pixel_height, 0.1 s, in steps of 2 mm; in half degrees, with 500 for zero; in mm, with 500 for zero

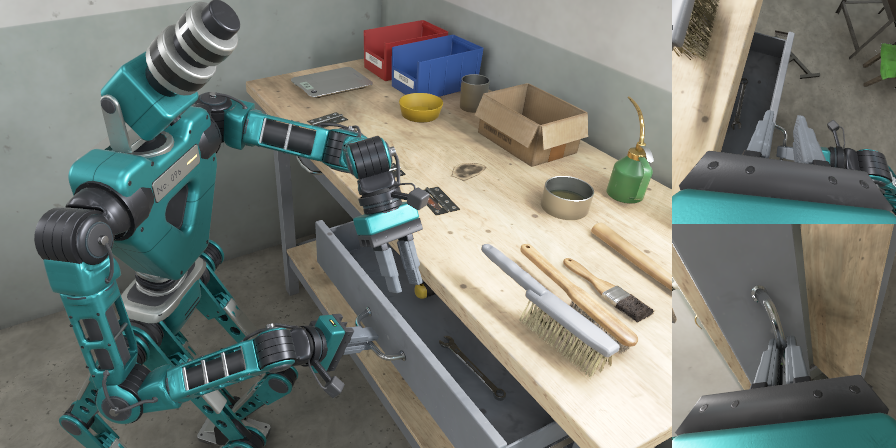R 47 816 753, 77 42 49, -38 91 -17, 11. L 102 629 706, 27 84 -47, -87 0 -49, 30. Camera 1614, -1 59 81, 100 2 0

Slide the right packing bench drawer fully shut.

R392328399500500499489 L403280492500500500500
